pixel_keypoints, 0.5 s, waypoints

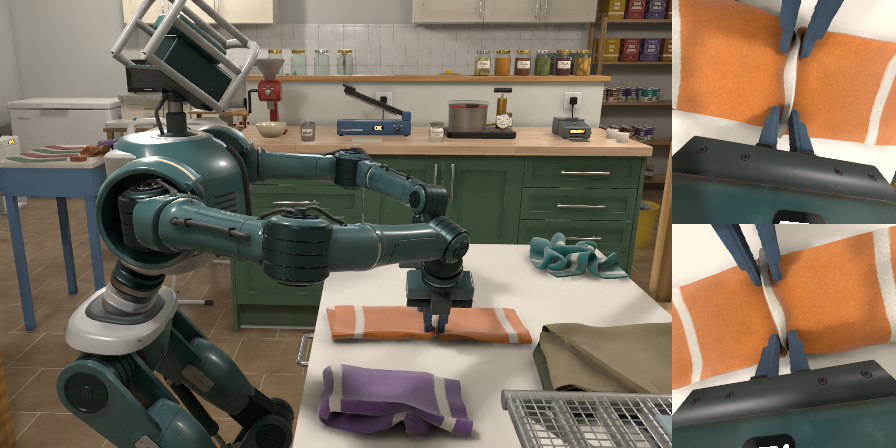R 180 185 1117, 2 77 64, 100 1 -5, 14. L 179 161 1205, -2 100 -4, -100 -2 5, 15. Base. Camera 1312, 0 -96 -28

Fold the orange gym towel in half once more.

R603583500588652500604653500 L590530500583621500596621501
